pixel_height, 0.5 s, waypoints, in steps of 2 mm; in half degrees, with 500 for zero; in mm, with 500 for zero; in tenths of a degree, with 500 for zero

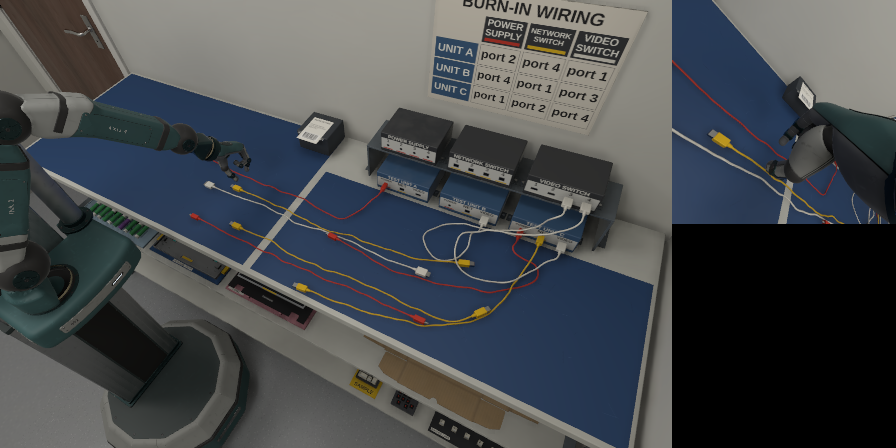R -367 844 880, 11 99 -8, 60 0 80, 17, tips 15 24 124, 15 69 125, 7 43 74. Base. Camera 1819, -8 78 62, 100 10 0

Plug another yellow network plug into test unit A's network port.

R234176468500493500501t500500500i500500500m500500500 B500500500
